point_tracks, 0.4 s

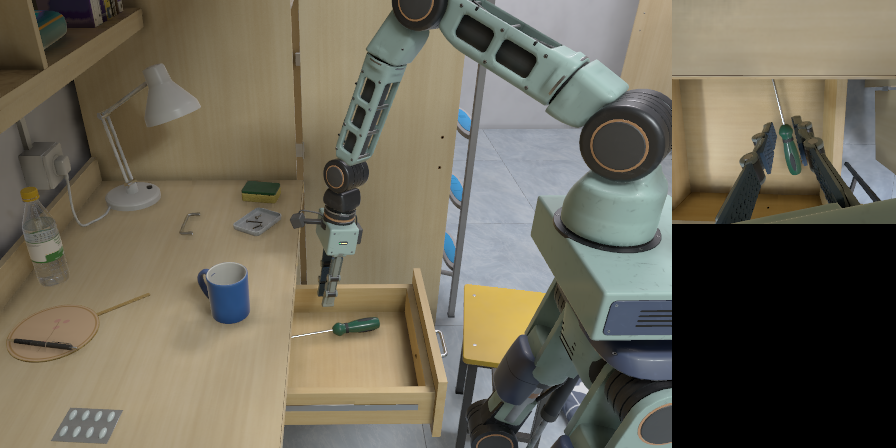R -20 147 1243, -14 87 47, -27 -49 83, 26. Camera 868, 0 -87 -50
0: (333.4, 243.6, 1.187)
1: (328.3, 297.9, 1.224)
2: (322.7, 285.2, 1.262)

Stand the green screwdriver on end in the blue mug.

0: (335.7, 248.7, 1.188)
1: (331.0, 303.2, 1.223)
2: (325.1, 290.6, 1.261)
